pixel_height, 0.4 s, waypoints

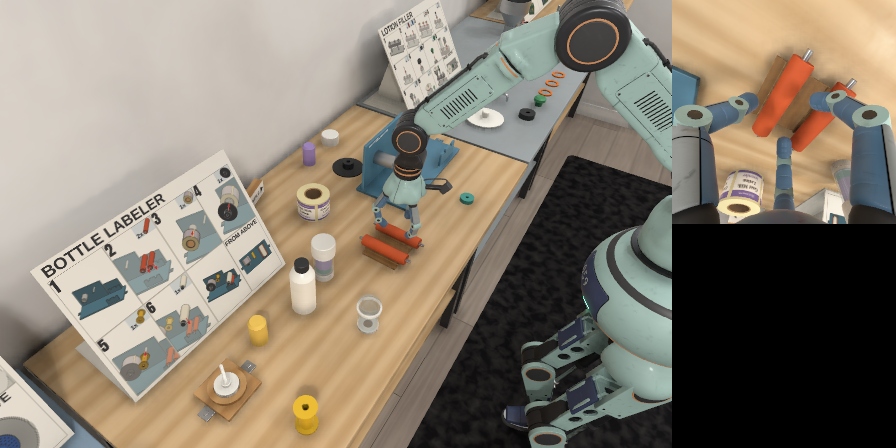R 158 781 828, 0 100 0, -58 0 -81, 59, tips 0 -37 146, 33 19 146, -32 19 146. Base. Camera 844, 1 69 73, 100 -1 0

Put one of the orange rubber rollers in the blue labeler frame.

R398234023500500500491t500505500i494497500m505497500 B500500500
